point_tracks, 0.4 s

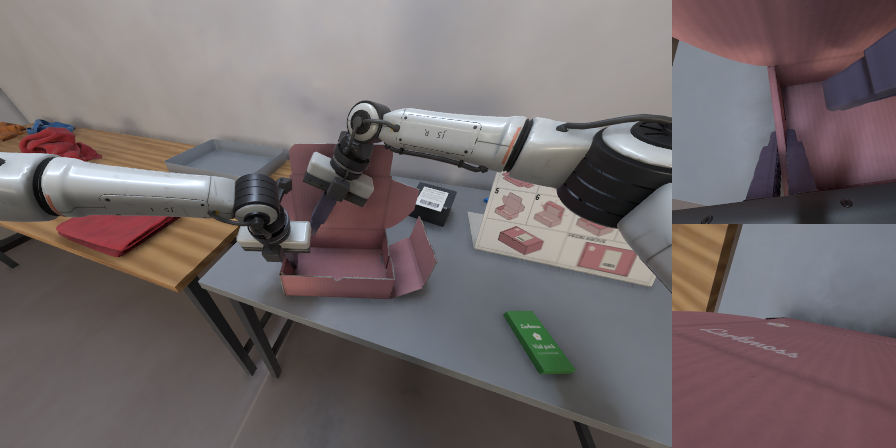R -55 10 521, -43 68 59, 90 36 25, 0. L -111 94 550, 1 49 87, 100 3 -3, 8. Base. Head 0 40. Camera 1237, 0 -77 -64
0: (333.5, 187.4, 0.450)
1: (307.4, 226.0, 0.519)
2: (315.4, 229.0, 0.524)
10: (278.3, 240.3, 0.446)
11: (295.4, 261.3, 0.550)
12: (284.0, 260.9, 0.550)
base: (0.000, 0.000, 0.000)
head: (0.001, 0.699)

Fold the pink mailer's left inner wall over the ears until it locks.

0: (308.9, 198.1, 0.471)
1: (286.7, 233.5, 0.539)
2: (294.5, 236.4, 0.544)
10: (278.1, 242.2, 0.450)
11: (293.5, 263.0, 0.554)
12: (285.5, 262.7, 0.555)
